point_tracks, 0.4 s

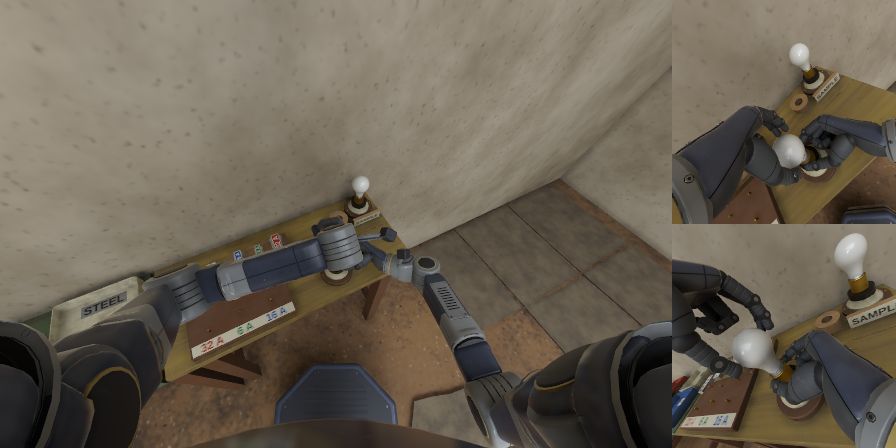R 5 104 740, -92 37 11, -25 -80 55, 14, tips 17 27 124, 18 67 125, 6 45 63, -10 43 56, -22 41 50. L 2 61 679, 1 56 83, 19 81 -56, 61, tips 15 -8 125, 24 -85 126, 6 -84 125, -10 -40 66, -21 -39 60. Base. Head 0 56. Camera 737, 0 -57 -82
0: (376.4, 244.3, 0.726)
1: (338.2, 264.8, 0.731)
2: (335.2, 254.4, 0.749)
3: (0.017, 0.027, 0.124)
4: (0.018, 0.067, 0.125)
5: (0.006, 0.045, 0.063)
6: (-0.010, 0.043, 0.056)
7: (-0.022, 0.041, 0.050)
10: (335.2, 219.8, 0.580)
11: (338.8, 260.1, 0.657)
12: (332.7, 233.3, 0.702)
13: (0.015, -0.008, 0.125)
14: (0.024, -0.085, 0.126)
15: (0.006, -0.084, 0.125)
16: (-0.010, -0.040, 0.066)
17: (-0.021, -0.039, 0.060)
base: (0.000, 0.000, 0.000)
head: (0.000, 0.969)

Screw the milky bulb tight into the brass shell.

0: (376.5, 245.0, 0.730)
1: (338.1, 263.5, 0.739)
2: (336.3, 257.3, 0.750)
3: (0.017, 0.065, 0.107)
4: (0.022, 0.029, 0.106)
6: (-0.010, 0.043, 0.055)
7: (-0.021, 0.041, 0.051)
10: (336.0, 220.7, 0.581)
11: (343.6, 259.2, 0.660)
12: (327.9, 235.4, 0.700)
head: (0.002, 0.967)
